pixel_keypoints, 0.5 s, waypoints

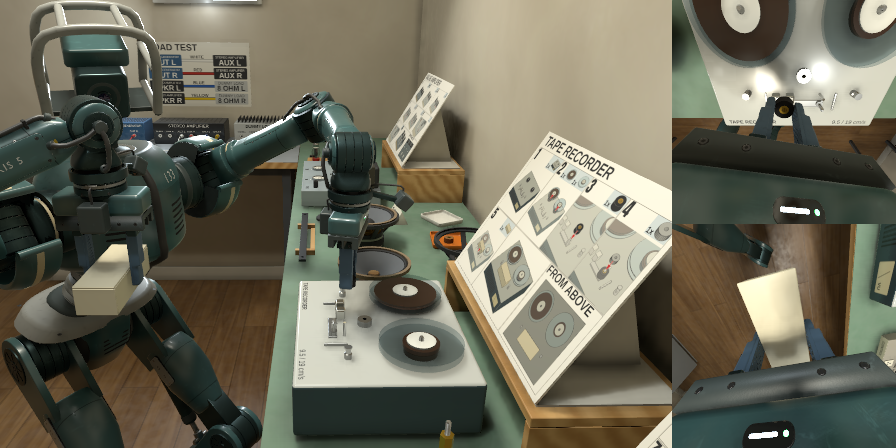R -304 69 740, -1 94 35, 100 0 3, 51. L 19 87 887, -2 93 36, -19 35 -92, 25. Base. Camera 561, 1 -93 -35

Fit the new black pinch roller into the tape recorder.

R266449500257574500301574500 L487506430486619445486610422
